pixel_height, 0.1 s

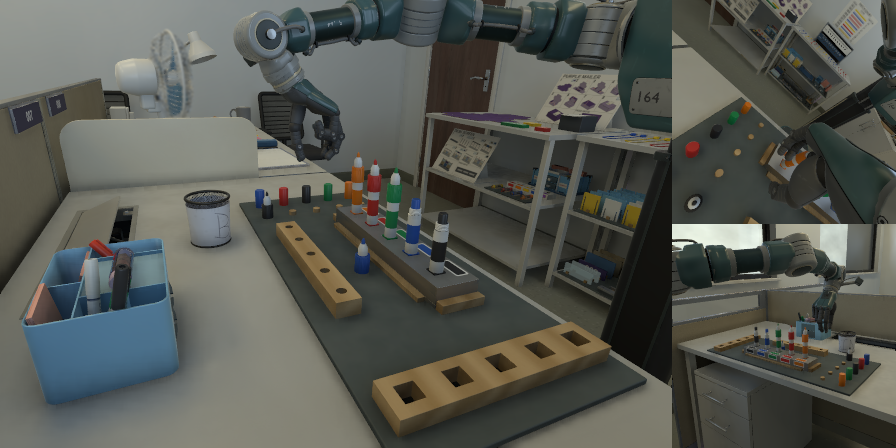R -38 151 759, 0 100 -1, 87 1 49, 38, tips 15 20 125, 23 73 125, 6 73 125, -10 40 66, -21 39 59. Base. Camera 304, 1 36 93, 100 -3 0

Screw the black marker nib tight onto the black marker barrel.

R301158138501451501499t500500500i500501500m500500500r500500499l500500500 B500500500
